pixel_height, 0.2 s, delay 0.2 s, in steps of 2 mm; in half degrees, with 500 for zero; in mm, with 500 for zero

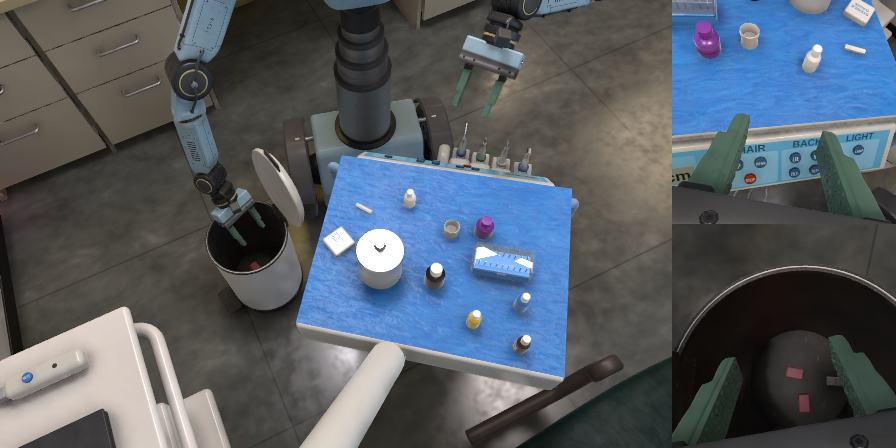R -354 1353 708, 37 85 -37, -64 -6 -77, 66. L 202 847 709, -37 69 -62, -86 0 52, 51. Camera 1743, -7 88 47, 100 8 0

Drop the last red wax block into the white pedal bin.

R249224225498498495514 L470105448
